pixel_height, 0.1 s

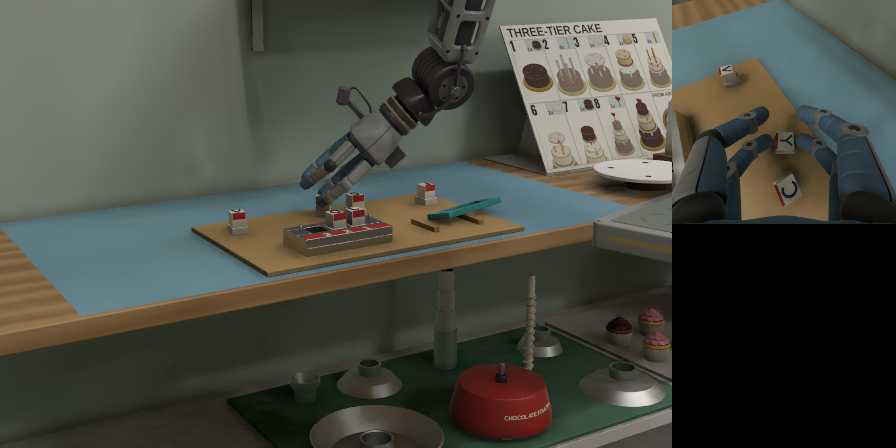R -33 326 1441, -75 66 1, 1 0 100, 30, tips 18 -24 146, 18 22 146, -18 22 146, -18 -22 146. Base. Camera 379, 0 26 97, 100 1 0

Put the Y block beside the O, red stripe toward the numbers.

R316189049500500500495t500504501i500497501m500497501r500503501 B500500500
